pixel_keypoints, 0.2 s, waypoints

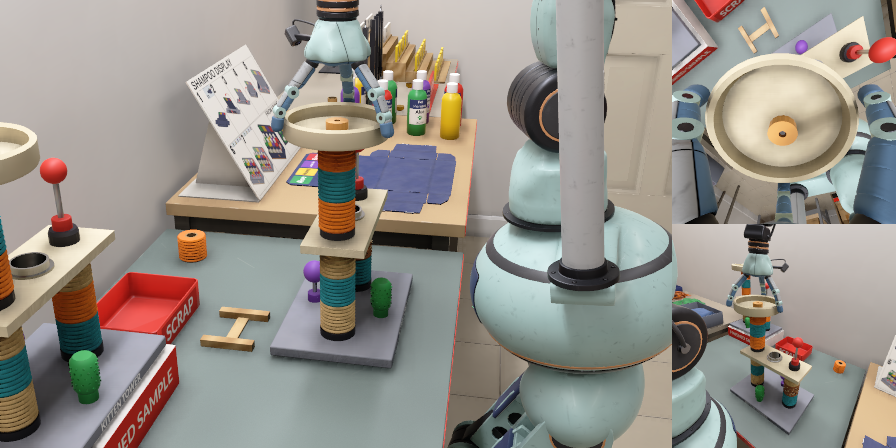R 3 -153 1144, 0 92 40, 95 -13 29, 142, tips 0 -91 141, 79 46 141, -80 46 140. Base. Camera 706, 0 -92 -40

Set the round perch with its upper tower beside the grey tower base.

R501223500448352500551338500t500506504i488493505m511494506 B500500500
